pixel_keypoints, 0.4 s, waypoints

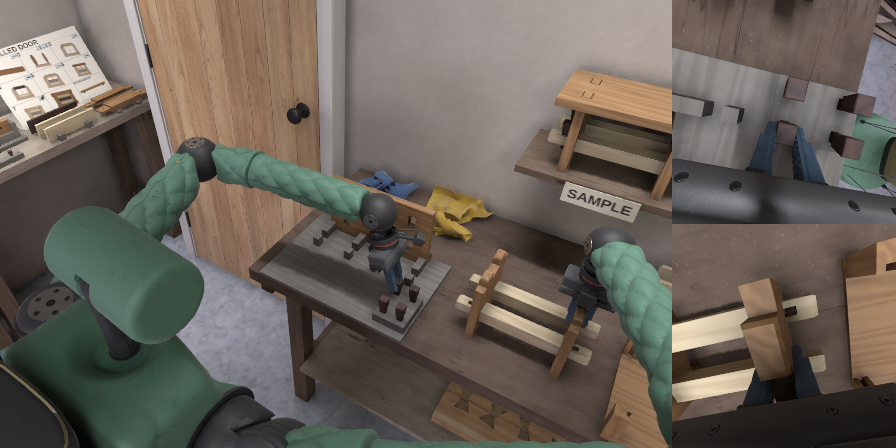R 527 206 1111, 0 77 64, 83 35 -43, 20. L 149 147 1266, 25 84 49, -54 54 -65, 19. Base. Camera 989, 0 -77 -64

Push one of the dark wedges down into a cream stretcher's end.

R756583501733637497743643505 L550514485558578490561570481 B500500500
